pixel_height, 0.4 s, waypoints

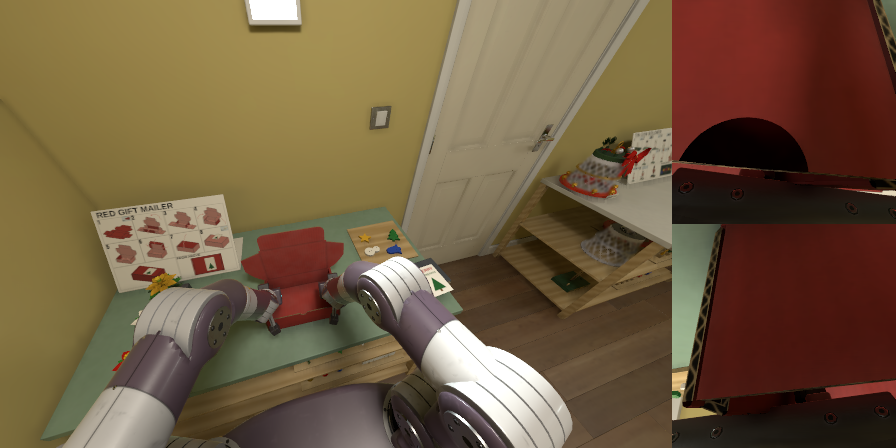R -15 696 466, -7 78 63, -99 4 -16, 21. L -240 696 425, -24 76 60, -95 -6 -31, 18. Base. Camera 726, 0 66 76, 100 0 0

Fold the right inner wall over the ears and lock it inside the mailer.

R332282038504506498496 L266296021503499502499 B500500500
